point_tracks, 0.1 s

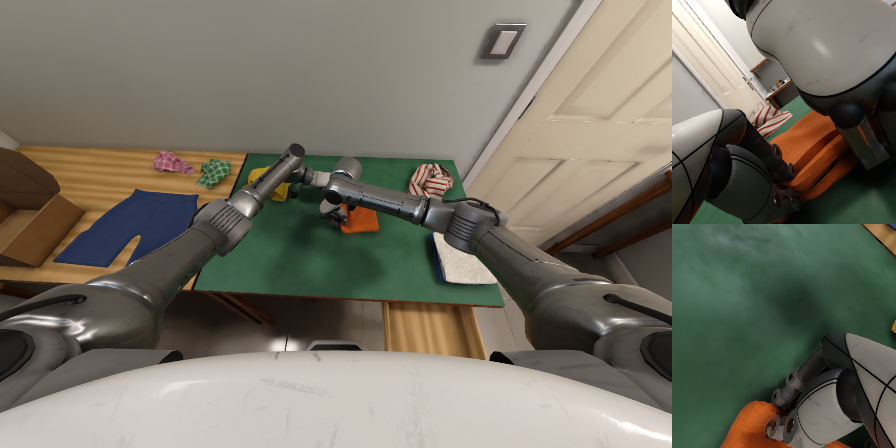R 17 -2 818, 42 50 76, -91 23 35, 1, tips 16 38 135, 25 54 136, 6 57 136, -11 53 132. L 17 -97 877, 42 50 76, -91 23 35, 0, tips 17 -41 135, 26 -56 136, 6 -56 136, -11 -52 131. Base. Head 0 56. Camera 1497, 0 -56 -83
0: (324.7, 204.1, 0.727)
1: (342.2, 221.9, 0.814)
2: (336.9, 223.3, 0.822)
3: (0.016, 0.038, 0.135)
4: (0.025, 0.054, 0.136)
5: (0.006, 0.057, 0.136)
6: (-0.011, 0.053, 0.132)
10: (325.6, 178.1, 0.787)
11: (337.1, 198.9, 0.881)
12: (341.7, 197.5, 0.874)
13: (0.017, -0.041, 0.135)
14: (0.026, -0.056, 0.136)
15: (0.006, -0.056, 0.136)
16: (-0.011, -0.052, 0.131)
base: (0.000, 0.000, 0.000)
head: (0.002, 0.978)

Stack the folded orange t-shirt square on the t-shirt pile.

0: (324.9, 204.4, 0.728)
1: (342.2, 222.3, 0.816)
2: (337.2, 223.6, 0.823)
3: (0.022, 0.081, 0.114)
4: (0.019, 0.032, 0.124)
5: (0.005, 0.044, 0.129)
6: (-0.011, 0.051, 0.131)
10: (325.7, 178.4, 0.788)
11: (337.0, 199.1, 0.883)
12: (341.7, 197.7, 0.876)
13: (0.022, -0.080, 0.114)
14: (0.019, -0.032, 0.124)
15: (0.006, -0.044, 0.129)
16: (-0.011, -0.051, 0.132)
